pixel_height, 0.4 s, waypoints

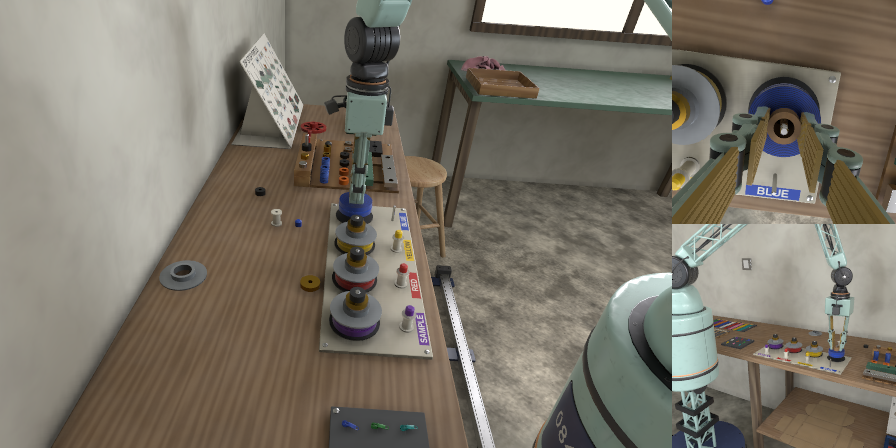R 82 522 953, 0 100 0, 4 0 100, 32. Base. Camera 610, 3 55 84, 100 -6 0

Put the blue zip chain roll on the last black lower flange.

R356193077500499501490 B500501500
